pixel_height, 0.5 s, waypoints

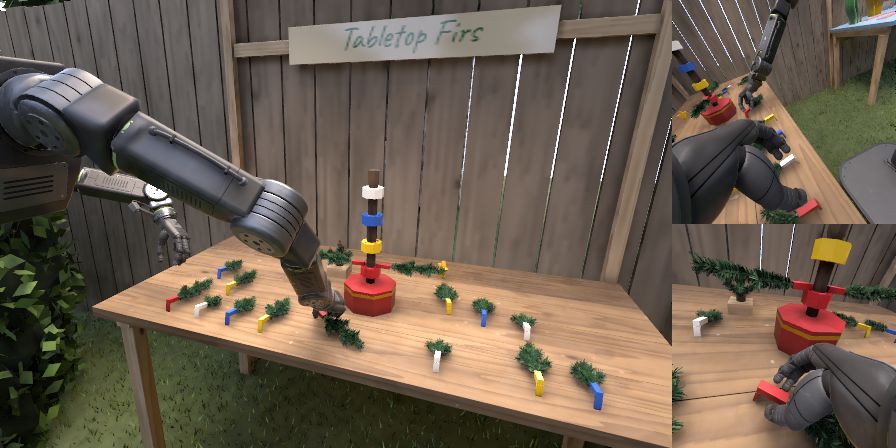R -34 511 873, -30 86 41, 79 -1 61, 25, tips 13 19 104, 21 57 106, 5 55 105, -9 35 48, -18 35 44. L -461 390 948, -14 92 -37, -94 0 34, 45, tips 13 -10 105, 20 -68 106, 5 -68 105, -8 -34 55, -17 -33 50. Base. Camera 541, 0 29 96, 100 0 0

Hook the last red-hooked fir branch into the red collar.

R322312030500499502504t499500500i499503500m500504500r500499508l501498505 L168259151500500500501t500500500i501500500l500500500 B500500500
